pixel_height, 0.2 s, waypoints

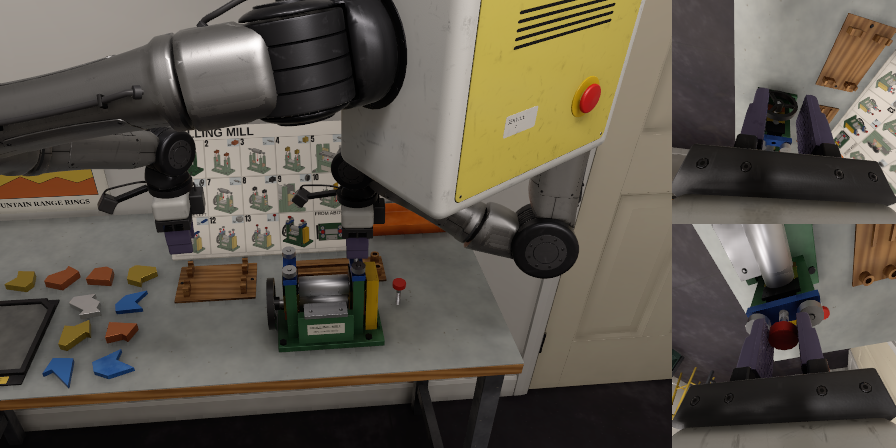R 35 630 832, 2 100 0, 2 0 100, 26. L -266 581 787, 0 100 0, -14 0 99, 31. Base. Camera 830, 0 57 82, 100 1 0

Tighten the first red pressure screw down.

R356245200500500500515 L181238249 B500500500
